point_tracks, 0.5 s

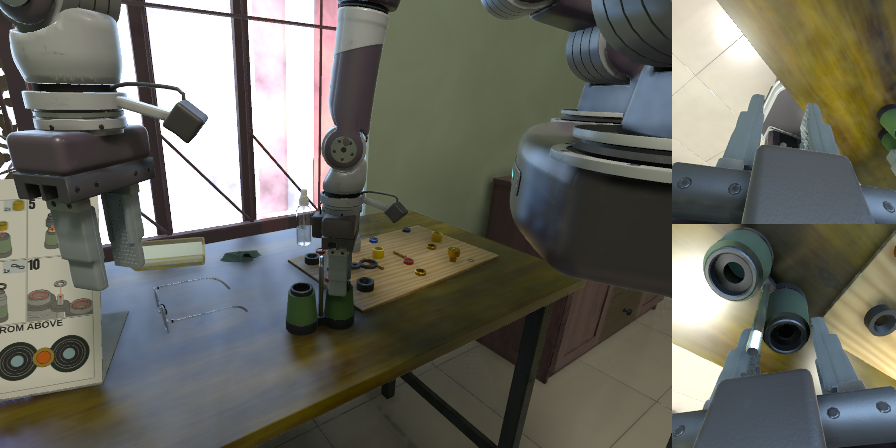R 7 94 646, -2 94 33, 16 -32 93, 49. L -209 37 354, -2 94 33, 23 -32 92, 36. Base. Camera 382, 3 -94 -33
0: (341.2, 211.1, 0.607)
1: (336.3, 288.7, 0.614)
2: (342.2, 269.8, 0.679)
10: (83.6, 130.6, 0.314)
11: (130.8, 251.5, 0.380)
12: (83.6, 276.8, 0.328)
base: (0.000, 0.000, 0.000)

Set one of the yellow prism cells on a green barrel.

0: (347.6, 192.3, 0.623)
1: (343.2, 268.1, 0.631)
2: (347.6, 251.6, 0.695)
10: (83.5, 130.6, 0.315)
11: (130.8, 251.6, 0.380)
12: (83.5, 276.8, 0.328)
